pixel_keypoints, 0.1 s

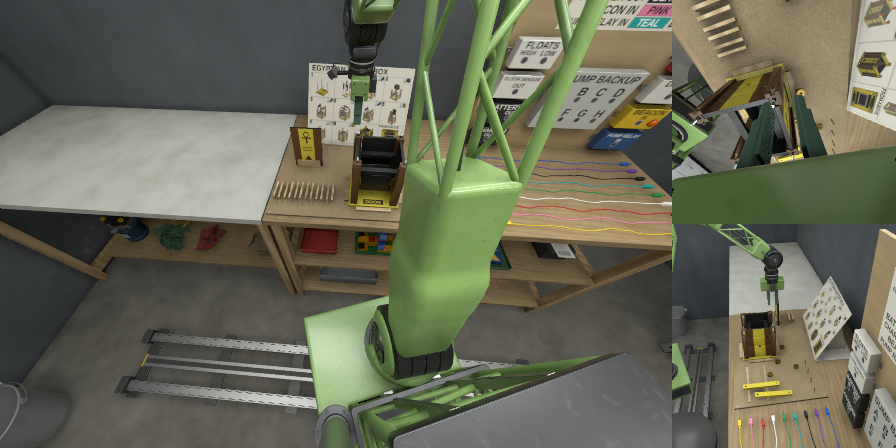R 67 -326 713, 0 59 81, 9 -80 59, 26. Camera 599, 0 -59 -81

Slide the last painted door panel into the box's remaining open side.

R505280517504348515505337515
